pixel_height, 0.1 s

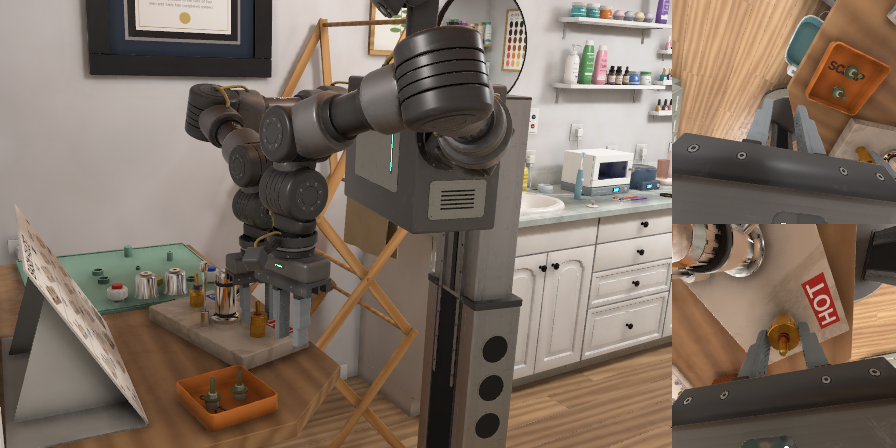R -131 477 1180, 0 100 0, 87 0 49, 36. L -52 389 897, 0 100 0, -71 0 71, 28. Base. Camera 550, 1 24 97, 100 -3 0

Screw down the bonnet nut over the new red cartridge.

R257314073500500500518 L290332161500500500501
